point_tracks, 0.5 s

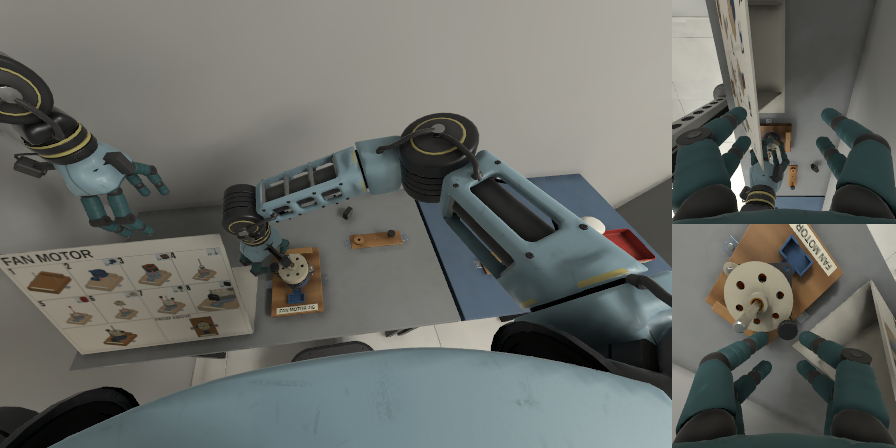R -170 85 568, -7 49 87, -63 65 -42, 30, tips 18 -23 131, 19 23 131, -19 22 131, -19 -22 130. L -358 -28 419, 0 54 84, -11 -84 54, 77, tips 18 47 131, 19 -47 131, -19 -47 131, -19 46 131. Base. Head -8 57. Camera 1453, 0 -54 -84
0: (256.9, 235.8, 0.463)
1: (275.2, 249.7, 0.578)
2: (260.1, 263.9, 0.557)
3: (0.018, -0.023, 0.131)
4: (0.019, 0.023, 0.131)
5: (-0.019, 0.022, 0.131)
6: (-0.019, -0.022, 0.130)
10: (83.0, 157.5, 0.318)
11: (152.2, 188.3, 0.445)
12: (134.1, 230.0, 0.393)
13: (0.018, 0.047, 0.131)
14: (0.019, -0.047, 0.131)
15: (-0.019, -0.047, 0.131)
16: (-0.019, 0.046, 0.131)
base: (0.000, 0.000, 0.000)
head: (-0.139, 0.998)

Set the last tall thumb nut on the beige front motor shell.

0: (273.0, 212.5, 0.422)
1: (284.9, 231.9, 0.538)
2: (276.4, 250.9, 0.511)
3: (0.018, -0.024, 0.131)
4: (0.019, 0.024, 0.131)
5: (-0.019, 0.024, 0.131)
6: (-0.019, -0.024, 0.131)
10: (83.2, 157.5, 0.318)
11: (152.3, 188.4, 0.445)
12: (134.1, 230.0, 0.393)
14: (0.019, -0.046, 0.131)
15: (-0.019, -0.046, 0.131)
